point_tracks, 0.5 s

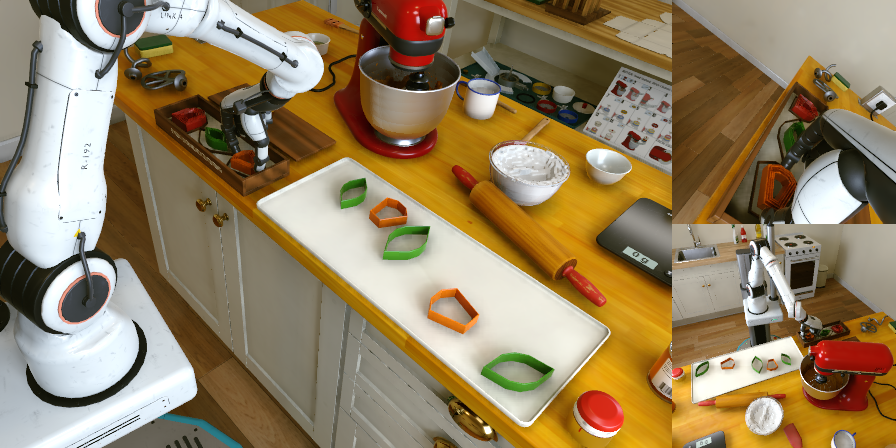R -190 -144 1197, -5 75 66, -69 -50 52, 37, tips 22 26 177, 21 105 178, 9 63 91, -14 60 82, -31 59 74. Base. Camera 1649, 6 -74 -67
0: (242.5, 105.1, 1.117)
1: (254.1, 161.1, 1.182)
2: (237.9, 149.4, 1.211)
3: (0.022, 0.026, 0.177)
4: (0.021, 0.105, 0.178)
5: (0.009, 0.063, 0.091)
6: (-0.014, 0.060, 0.082)
7: (-0.031, 0.059, 0.074)
base: (0.000, 0.000, 0.000)

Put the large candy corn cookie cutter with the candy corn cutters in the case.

0: (242.3, 101.0, 1.112)
1: (254.9, 158.1, 1.174)
2: (237.0, 145.3, 1.207)
3: (0.021, 0.022, 0.177)
4: (0.021, 0.109, 0.178)
5: (0.009, 0.064, 0.091)
6: (-0.014, 0.059, 0.082)
7: (-0.030, 0.059, 0.074)
